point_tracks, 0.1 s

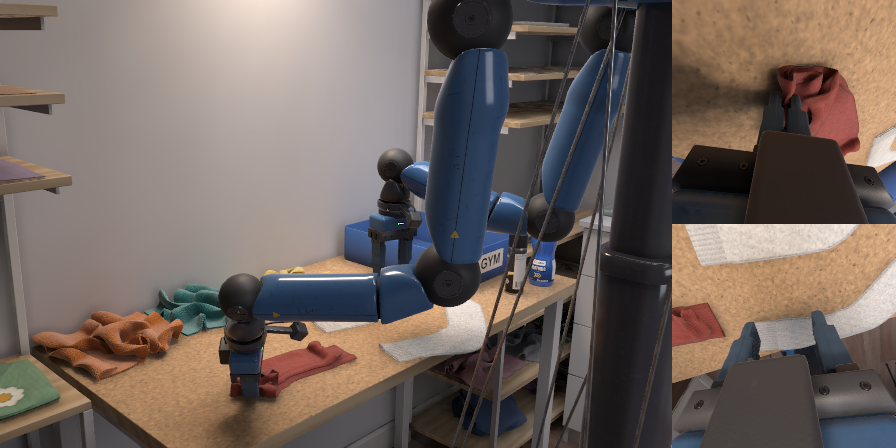R 118 97 1483, -2 97 26, 82 -13 55, 58. L -150 289 1224, -2 78 63, 1 -63 78, 8. Base. Camera 615, 1 -97 -26
0: (392.5, 213.9, 1.452)
1: (375.7, 271.3, 1.461)
2: (404.3, 265.2, 1.504)
10: (245.7, 340.7, 1.149)
11: (250.8, 380.0, 1.235)
12: (249.2, 392.6, 1.213)
base: (0.000, 0.000, 0.000)

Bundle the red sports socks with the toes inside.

0: (392.2, 214.0, 1.452)
1: (375.5, 271.4, 1.461)
2: (404.0, 265.3, 1.504)
10: (245.6, 341.9, 1.149)
11: (250.9, 382.0, 1.234)
12: (249.5, 393.0, 1.215)
